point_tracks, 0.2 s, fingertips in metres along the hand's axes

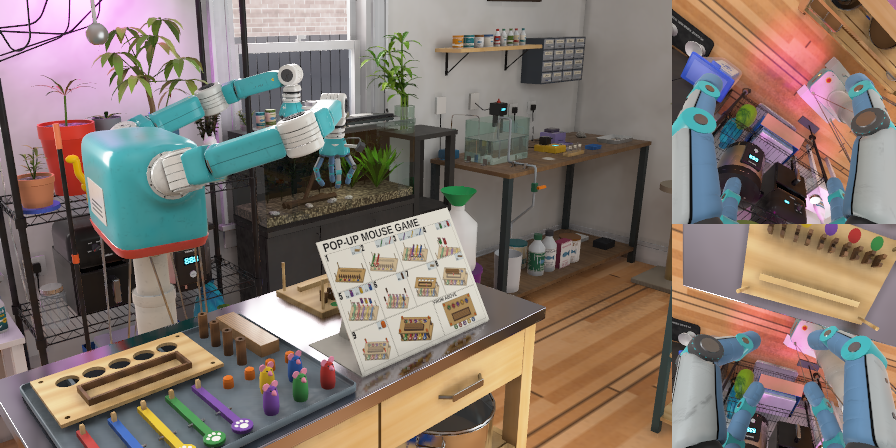R -3 -123 1830, 2 96 29, -98 7 -18, 59, tips 0 -36 123, 36 0 123, 0 36 123, -36 0 123. L -144 -284 2156, 2 96 29, 52 24 -82, 126, tips 0 73 123, 73 0 123, 0 -73 123, -73 0 123. Base. Camera 1625, -2 -96 -29
0: (333.3, 138.4, 1.795)
1: (347.5, 179.3, 1.838)
2: (320.5, 181.0, 1.823)
3 thumb: (0.000, -0.036, 0.123)
4 index: (0.036, 0.000, 0.123)
5 middle: (0.000, 0.036, 0.123)
6 ring: (-0.036, 0.000, 0.123)
10: (290.7, 102.6, 2.121)
11: (302.6, 141.6, 2.096)
12: (282.2, 135.8, 2.216)
13 thumb: (0.000, 0.073, 0.123)
14 index: (0.073, 0.000, 0.123)
15 middle: (0.000, -0.073, 0.123)
16 ring: (-0.073, 0.000, 0.123)
base: (0.000, 0.000, 0.000)

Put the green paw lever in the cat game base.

0: (334.1, 138.9, 1.796)
1: (348.2, 179.8, 1.839)
2: (321.2, 181.4, 1.824)
10: (291.4, 103.0, 2.122)
11: (303.2, 142.0, 2.097)
12: (282.8, 136.2, 2.217)
base: (0.000, 0.005, -0.104)
